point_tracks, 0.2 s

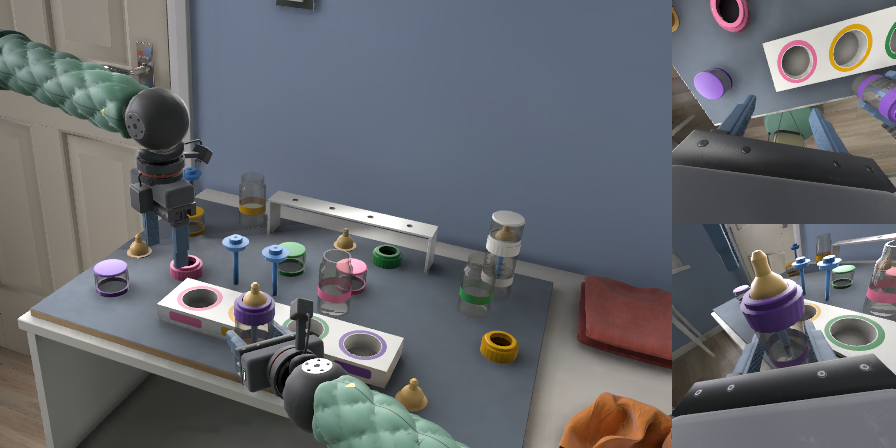R -121 162 990, -49 -22 85, 87 -17 46, 54. L -263 38 1044, -6 89 45, 67 37 -64, 75. Base. Camera 675, 6 -89 -45
0: (287.3, 365.9, 0.889)
1: (228.7, 339.3, 0.973)
2: (275.6, 327.0, 1.007)
10: (160.6, 175.9, 0.990)
11: (181.4, 259.7, 1.014)
12: (149.9, 235.5, 1.075)
base: (0.000, 0.000, 0.000)

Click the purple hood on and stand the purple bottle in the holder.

0: (286.9, 365.7, 0.889)
1: (231.5, 338.4, 0.976)
2: (272.2, 327.6, 1.005)
10: (137.7, 176.1, 1.024)
11: (162.6, 255.5, 1.053)
12: (124.7, 235.3, 1.104)
